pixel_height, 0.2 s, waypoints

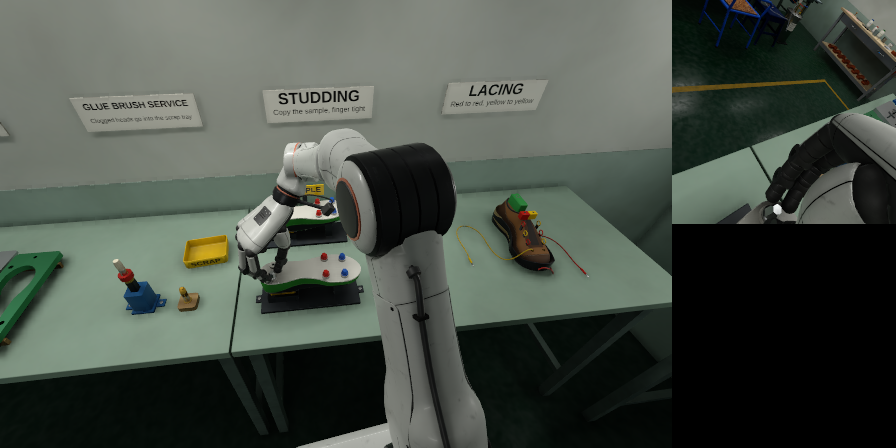R -166 616 510, 0 100 1, -80 0 -61, 15, tips 22 48 176, 34 84 178, 9 84 178, -14 57 94, -30 56 85. Base. Camera 761, 0 67 75, 100 0 0

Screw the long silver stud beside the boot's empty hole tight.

R270270145500500499493t500502500i500495500m500495500r500500500l500500500 B500500500
